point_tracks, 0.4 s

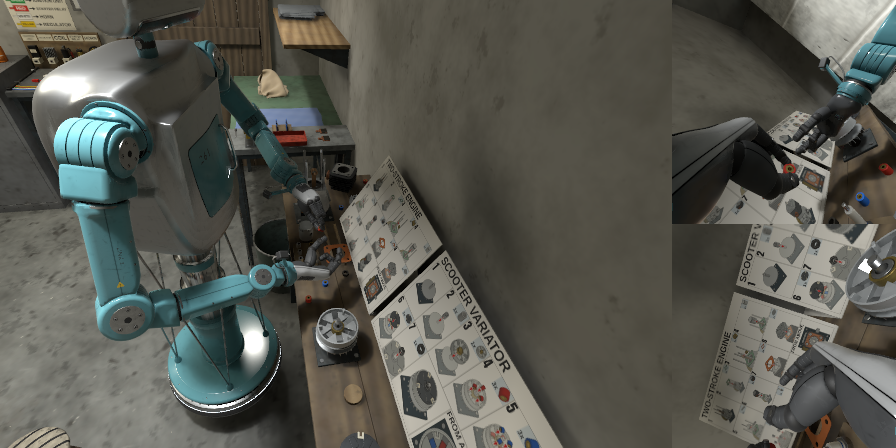R -13 61 953, 42 -70 57, 78 61 17, 22, tips 15 22 124, 15 73 126, 6 44 74. L -48 7 1013, 38 91 14, -49 8 87, 4, tips 14 -34 124, 15 -61 125, 7 -45 63. Base. Camera 836, 6 -75 -66
0: (309.9, 279.7, 0.884)
1: (324.2, 240.5, 0.949)
2: (336.0, 249.5, 0.956)
3: (0.015, 0.022, 0.124)
4: (0.015, 0.073, 0.126)
5: (0.006, 0.044, 0.074)
10: (302.2, 187.3, 0.997)
11: (316.7, 225.7, 1.023)
12: (320.4, 225.1, 1.003)
13: (0.014, -0.034, 0.124)
14: (0.015, -0.061, 0.125)
15: (0.007, -0.045, 0.063)
base: (0.000, 0.000, 0.000)

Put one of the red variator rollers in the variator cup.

0: (313.2, 279.6, 0.935)
1: (317.5, 237.3, 0.981)
2: (329.9, 243.0, 0.997)
3: (0.015, 0.021, 0.124)
4: (0.015, 0.072, 0.125)
10: (302.3, 187.3, 0.997)
11: (317.0, 225.6, 1.022)
12: (320.1, 225.1, 1.004)
13: (0.017, -0.048, 0.120)
14: (0.017, -0.046, 0.120)
